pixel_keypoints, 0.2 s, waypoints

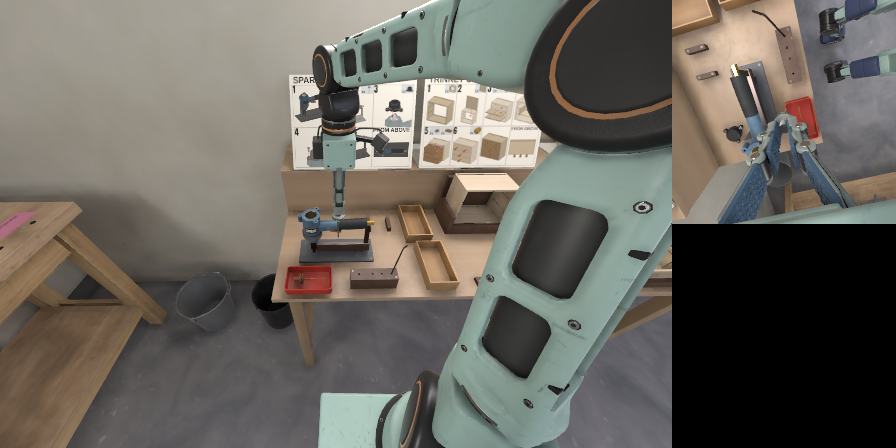R 7 -48 581, 1 72 69, 2 69 -72, 12. Base. Camera 1472, 0 -72 -70

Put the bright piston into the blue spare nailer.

R486376511488443502488449517 B500500500
